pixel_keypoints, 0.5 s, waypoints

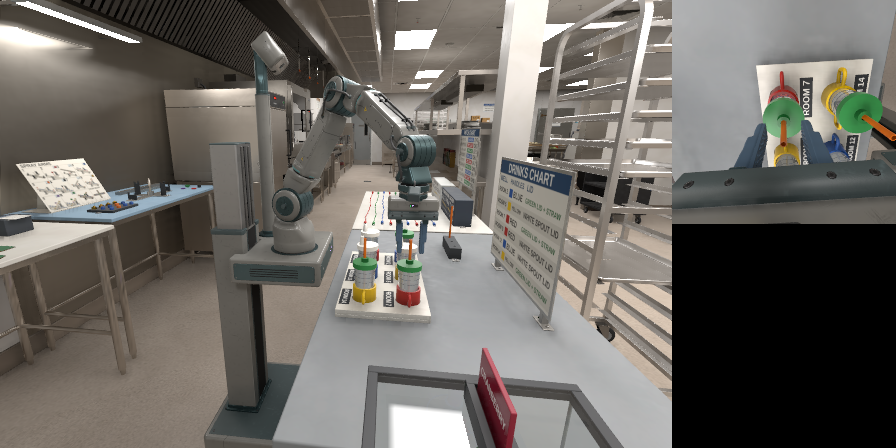R 176 56 814, 0 97 26, -99 -3 11, 40. Base. Camera 422, 0 -97 -26

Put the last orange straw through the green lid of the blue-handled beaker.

R578436508 B500500500
